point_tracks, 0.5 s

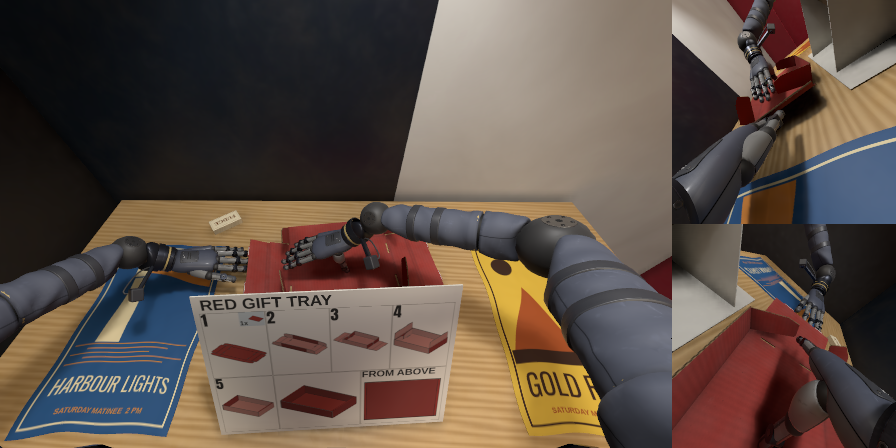R -32 123 721, -10 66 75, -99 -3 -10, 96, tips 15 -15 122, 27 146 94, 4 154 102, -18 145 97, -39 123 85. L -309 154 727, 24 59 77, -94 34 4, 27, tips 55 -104 75, 26 -140 101, 4 -151 105, -18 -145 97, -39 -120 88. Base. Head 0 49. Camera 1440, 0 -66 -75
0: (326.4, 241.5, 0.631)
1: (344.3, 268.7, 0.727)
2: (301.4, 268.0, 0.715)
3: (0.015, -0.015, 0.122)
4: (0.027, 0.146, 0.094)
5: (0.004, 0.154, 0.102)
6: (-0.018, 0.145, 0.097)
7: (-0.039, 0.123, 0.085)
10: (193.1, 257.7, 0.635)
11: (213.9, 282.1, 0.728)
12: (229.8, 276.4, 0.726)
13: (0.055, -0.104, 0.075)
14: (0.026, -0.140, 0.101)
15: (0.004, -0.151, 0.105)
16: (-0.018, -0.145, 0.097)
17: (-0.039, -0.120, 0.088)
base: (0.000, 0.000, 0.000)
head: (-0.001, 0.852)

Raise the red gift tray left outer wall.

0: (327.5, 242.7, 0.634)
1: (344.5, 269.8, 0.730)
2: (301.9, 268.8, 0.717)
3: (0.015, -0.012, 0.123)
4: (0.027, 0.143, 0.097)
5: (0.004, 0.153, 0.102)
7: (-0.038, 0.124, 0.084)
10: (193.4, 252.9, 0.617)
11: (214.9, 278.5, 0.711)
12: (231.3, 272.5, 0.709)
13: (0.056, -0.104, 0.074)
14: (0.027, -0.144, 0.097)
15: (0.005, -0.155, 0.100)
17: (-0.040, -0.122, 0.086)
head: (-0.001, 0.855)
